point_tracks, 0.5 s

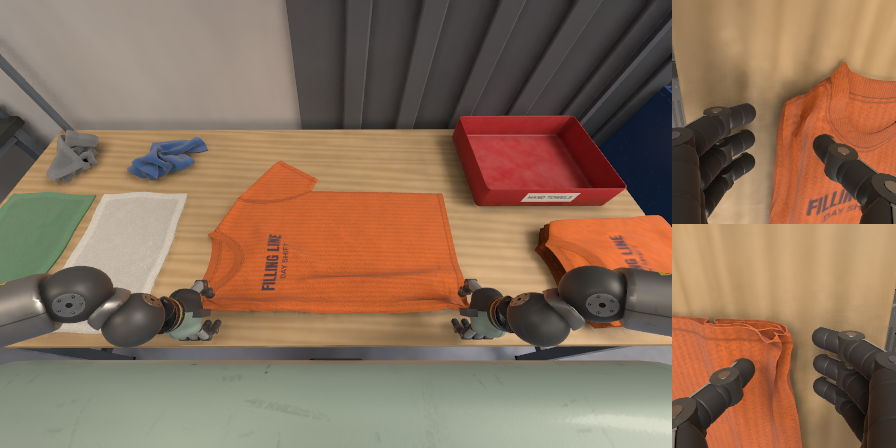R 300 196 636, -1 23 97, 0 97 -23, 47, tips 0 -33 145, 23 31 146, 0 31 146, -23 31 146. L -298 198 634, 1 24 97, -1 -97 24, 47, tips 0 33 145, 23 -31 147, 0 -31 147, -23 -31 146. Base. Head 0 57. Camera 1481, 0 -54 -84
0: (493.1, 311.4, 0.520)
1: (462.3, 292.3, 0.644)
2: (465.4, 322.2, 0.629)
3: (0.000, -0.033, 0.145)
4: (0.023, 0.031, 0.146)
5: (0.000, 0.031, 0.146)
6: (-0.023, 0.031, 0.146)
10: (177.1, 312.4, 0.517)
11: (208.0, 293.5, 0.642)
12: (205.1, 323.5, 0.626)
13: (0.000, 0.033, 0.145)
14: (0.023, -0.031, 0.147)
15: (0.000, -0.031, 0.147)
16: (-0.023, -0.031, 0.146)
base: (0.000, 0.000, 0.000)
head: (0.000, 1.000)

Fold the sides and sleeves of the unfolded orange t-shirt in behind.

0: (494.7, 302.3, 0.515)
1: (463.2, 288.0, 0.640)
2: (467.4, 318.6, 0.620)
5: (0.000, 0.032, 0.146)
6: (-0.023, 0.032, 0.146)
10: (178.2, 303.9, 0.512)
11: (209.4, 289.4, 0.637)
12: (205.5, 319.8, 0.617)
15: (0.000, -0.032, 0.147)
16: (-0.023, -0.032, 0.146)
